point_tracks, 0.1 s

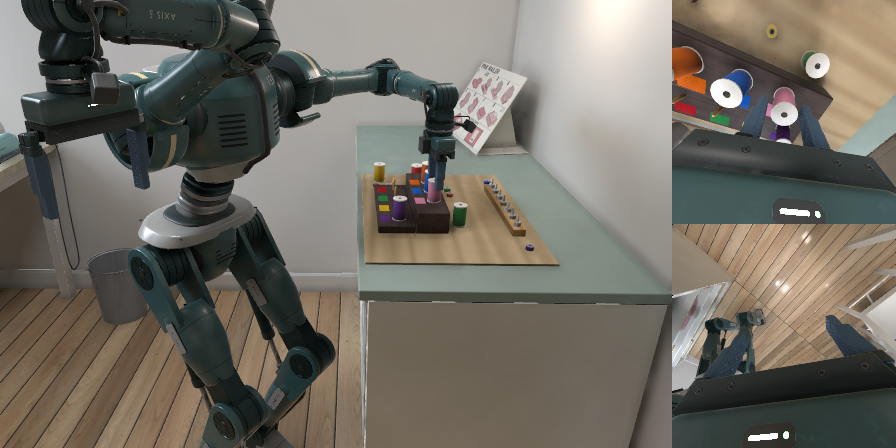R -283 -38 661, 0 92 40, -59 33 -74, 110. L 246 -104 1372, 0 92 40, 15 39 -91, 43. Base. Camera 568, 0 -92 -40
0: (78.3, 88.9, 0.613)
1: (143.3, 176.6, 0.709)
2: (44.1, 207.8, 0.613)
10: (438.1, 133.2, 1.325)
11: (438.6, 185.1, 1.343)
12: (430.7, 176.8, 1.401)
base: (0.000, 0.000, 0.000)

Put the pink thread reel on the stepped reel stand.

0: (78.3, 88.9, 0.613)
1: (143.3, 176.5, 0.709)
2: (44.1, 207.7, 0.613)
10: (437.9, 133.2, 1.324)
11: (438.7, 185.4, 1.341)
12: (430.3, 176.6, 1.402)
